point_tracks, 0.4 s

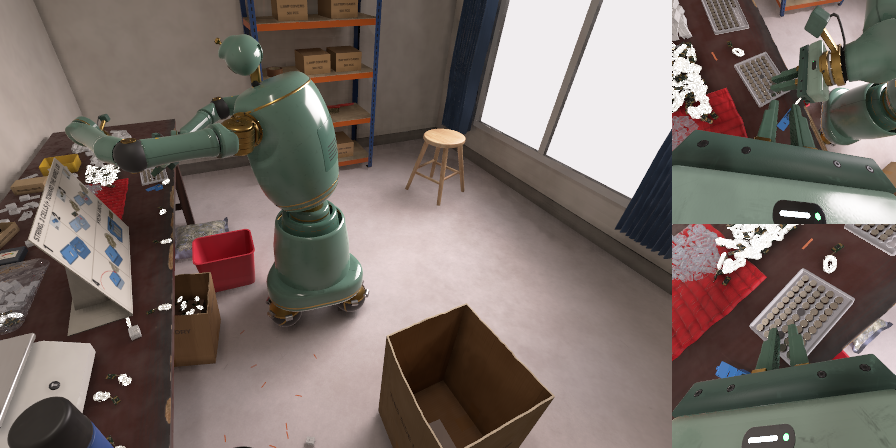R -747 -215 1481, -70 50 51, 18 -57 80, 13. L -759 -255 1326, 18 17 97, 97 14 -21, 17. Base. Camera 1450, 0 -81 -59
0: (168.3, 153.8, 1.420)
1: (152.8, 173.0, 1.468)
2: (157.4, 169.4, 1.495)
10: (104.9, 141.7, 1.210)
11: (135.1, 154.9, 1.322)
12: (126.7, 154.0, 1.330)
base: (0.000, 0.000, 0.000)

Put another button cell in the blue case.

0: (166.1, 154.1, 1.422)
1: (150.7, 173.2, 1.471)
2: (155.4, 169.5, 1.497)
10: (104.9, 141.7, 1.210)
11: (135.1, 155.0, 1.323)
12: (126.7, 154.0, 1.330)
